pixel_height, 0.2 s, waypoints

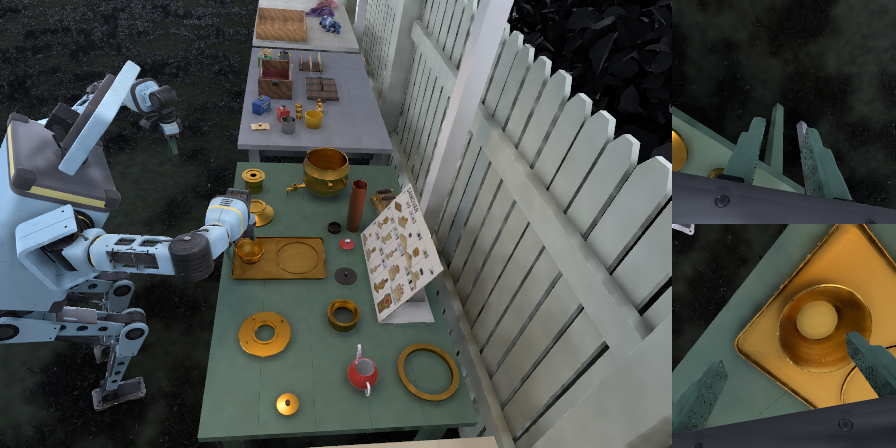R -227 1059 1025, 0 100 0, 49 0 87, 108. L -549 934 1413, 1 100 0, -51 0 86, 35. Base. Camera 1155, 6 67 74, 100 -9 0

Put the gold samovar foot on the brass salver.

R241246095500500500500 L173147220500500500500 B520514487
